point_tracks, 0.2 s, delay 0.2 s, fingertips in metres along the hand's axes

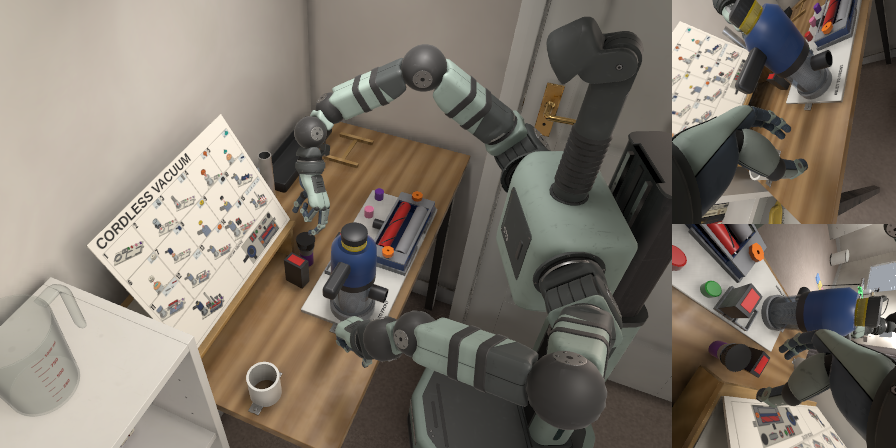R -71 -10 1317, -47 69 55, 60 70 -38, 57, tips 13 5 104, 20 74 105, 5 74 105, -8 34 55. L 41 243 1094, 1 71 71, 51 60 -61, 42, tips 12 -12 104, 20 -66 105, 5 -66 105, -9 -34 56. Base. Camera 1092, 0 -70 -71
0: (328.2, 180.2, 1.251)
1: (294.5, 206.9, 1.331)
2: (314.0, 230.4, 1.302)
3 thumb: (0.013, 0.005, 0.104)
4 index: (0.020, 0.074, 0.105)
5 middle: (0.005, 0.074, 0.105)
6 ring: (-0.008, 0.034, 0.055)
10: (357.5, 312.8, 1.009)
11: (365.3, 362.7, 1.075)
12: (348.0, 338.7, 1.113)
13 thumb: (0.012, -0.012, 0.104)
14 index: (0.020, -0.066, 0.105)
15 middle: (0.005, -0.066, 0.105)
16 ring: (-0.009, -0.034, 0.056)
base: (0.000, 0.000, 0.000)

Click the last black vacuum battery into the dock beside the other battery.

0: (329.1, 197.5, 1.272)
1: (292.5, 228.8, 1.332)
2: (317.8, 249.0, 1.314)
3 thumb: (0.012, 0.005, 0.104)
5 middle: (0.005, 0.073, 0.105)
10: (357.5, 312.6, 1.009)
11: (365.3, 362.5, 1.075)
12: (348.0, 338.6, 1.113)
14 index: (0.019, -0.067, 0.105)
16 ring: (-0.009, -0.034, 0.055)
